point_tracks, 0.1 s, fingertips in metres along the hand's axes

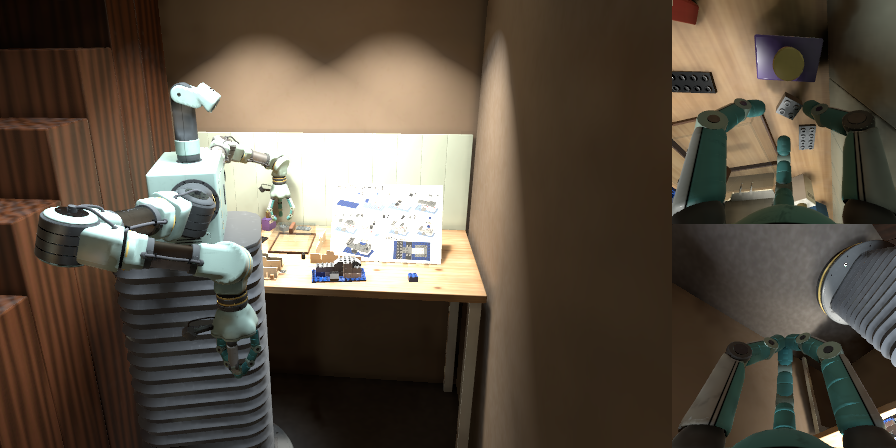R -198 298 1056, 2 94 34, -1 -34 94, 0, tips 0 -7 146, 7 5 146, -6 5 146. L -240 -34 2266, 1 94 34, -17 -33 93, 50, tips 0 33 147, 29 -16 147, -29 -17 147. Base. Camera 810, -1 -94 -34
0: (233.2, 317.0, 1.016)
1: (237.3, 371.6, 1.047)
2: (239.0, 365.7, 1.066)
3 thumb: (0.000, -0.007, 0.146)
4 index: (0.007, 0.005, 0.146)
5 middle: (-0.006, 0.005, 0.146)
10: (278.9, 188.8, 2.226)
11: (279.7, 212.7, 2.299)
12: (280.9, 217.7, 2.234)
13 thumb: (0.000, 0.033, 0.147)
14 index: (0.029, -0.016, 0.147)
15 middle: (-0.029, -0.017, 0.147)
base: (0.000, 0.000, 0.000)

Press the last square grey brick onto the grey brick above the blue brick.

0: (233.0, 317.1, 1.015)
1: (237.1, 371.7, 1.047)
2: (238.8, 365.8, 1.065)
3 thumb: (0.000, -0.003, 0.144)
4 index: (0.003, 0.004, 0.144)
5 middle: (-0.002, 0.002, 0.144)
10: (279.0, 189.3, 2.226)
11: (279.9, 213.1, 2.299)
12: (281.0, 218.2, 2.234)
13 thumb: (0.000, 0.034, 0.147)
